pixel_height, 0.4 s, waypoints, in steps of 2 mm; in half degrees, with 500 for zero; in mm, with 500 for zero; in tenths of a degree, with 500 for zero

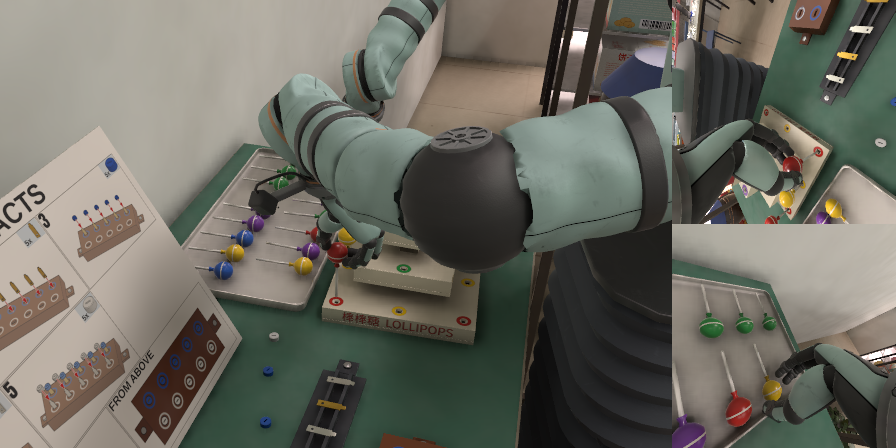R 30 567 1049, 3 99 -17, -20 17 96, 32, tips 13 17 104, 20 61 106, 5 62 105. L 14 492 713, -25 84 48, -89 -39 23, 18, tips 13 -24 104, 20 -55 105, 5 -53 105. Base. Camera 1398, 1 54 84, 100 -2 0

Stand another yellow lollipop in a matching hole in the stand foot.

R346176411500500500485t500507500i500491500m500492500 L337259446500500500485t501487496i499506498m500506498 B500500500
